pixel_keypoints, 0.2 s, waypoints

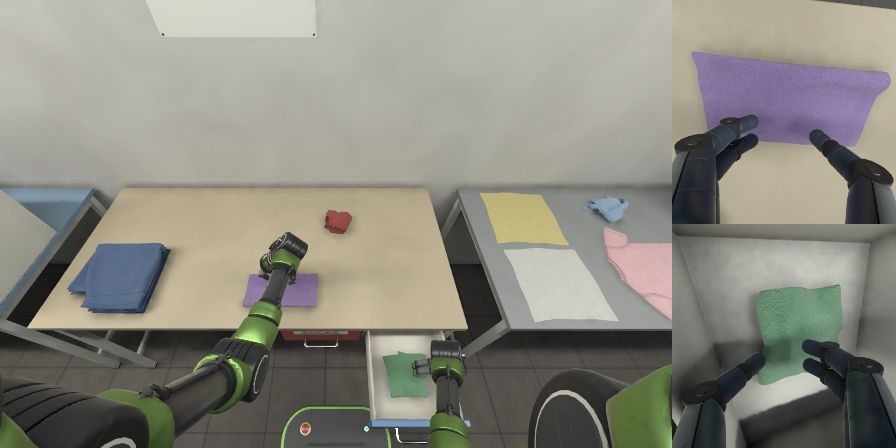R 304 505 944, -30 59 75, -95 -19 -24, 39, tips 0 -29 146, 12 28 147, -12 28 147. L -201 199 988, 0 58 82, -100 0 0, 55, tips 0 37 146, 12 -36 146, -12 -36 146. Base. Head 0 52. Camera 1762, 0 -62 -78

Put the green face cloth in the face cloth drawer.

R609705464596715469583713475t500501500i500500500m500500500 L437558500431581500455581500t500500500i500500500 B500500500 E501500
